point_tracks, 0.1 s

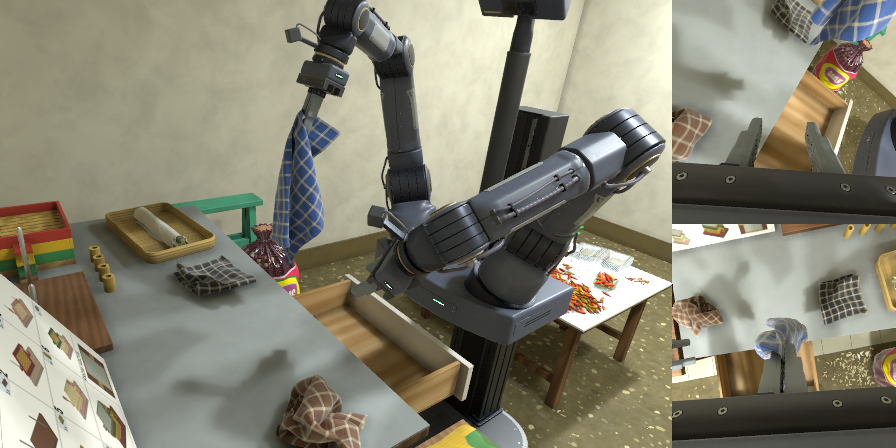R -63 -197 939, -37 91 16, -51 -34 79, 2. L 53 97 823, -50 37 78, 49 -62 61, 45. Base. Camera 1390, 7 -92 -39
0: (325.8, 65.6, 0.920)
1: (306.1, 124.9, 0.931)
2: (301.0, 122.9, 0.948)
10: (408.1, 256.5, 0.729)
11: (373.7, 265.8, 0.843)
12: (356.7, 291.7, 0.803)
base: (0.000, 0.000, 0.000)

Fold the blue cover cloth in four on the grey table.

0: (324.9, 64.9, 0.920)
1: (305.3, 124.3, 0.931)
2: (302.0, 123.0, 0.948)
10: (410.0, 258.5, 0.736)
11: (375.4, 264.2, 0.850)
12: (356.3, 288.5, 0.811)
